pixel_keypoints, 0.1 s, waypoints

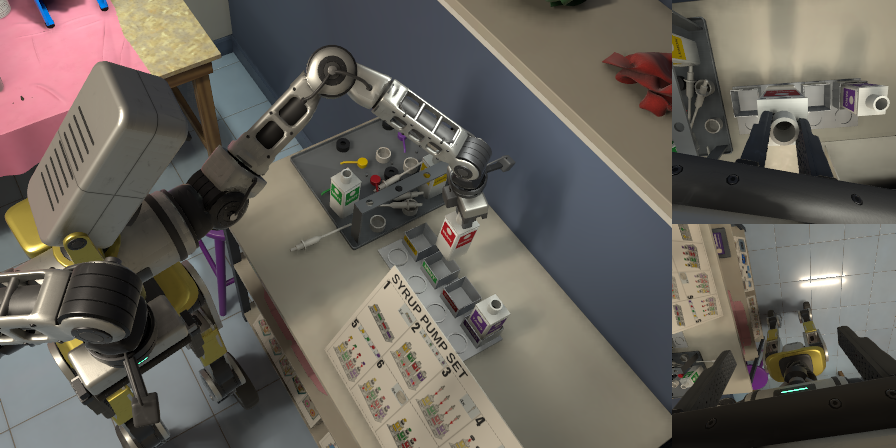R -219 182 723, -4 53 84, -79 51 -36, 110. L 267 -16 1260, 13 48 87, 21 84 -50, 26. Base. Camera 1302, 4 -53 -84

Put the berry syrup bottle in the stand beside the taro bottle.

R291669500 L645507495644560497638537494 B500500500
